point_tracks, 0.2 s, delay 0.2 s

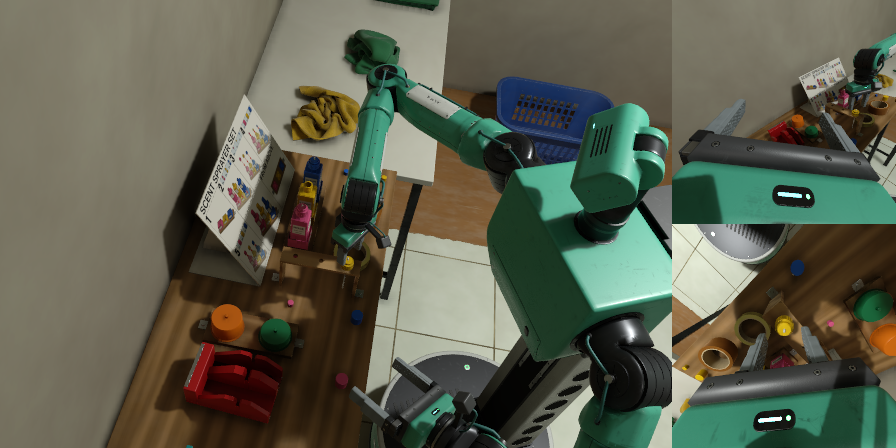R 32 69 1533, -10 61 79, -63 58 -52, 51. L 72 259 1051, -72 -51 47, 64 -24 73, 110. Camera 1426, 9 -60 -79
0: (354.4, 221.1, 1.438)
1: (357.3, 242.7, 1.551)
2: (339.2, 260.2, 1.515)
10: (436.3, 426.8, 0.995)
11: (400.5, 363.6, 1.099)
12: (354.3, 396.3, 1.004)

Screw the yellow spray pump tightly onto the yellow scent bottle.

0: (353.1, 228.2, 1.458)
1: (356.1, 249.0, 1.571)
2: (338.2, 266.4, 1.534)
10: (436.2, 426.8, 0.995)
11: (400.4, 363.6, 1.099)
12: (354.2, 396.4, 1.004)
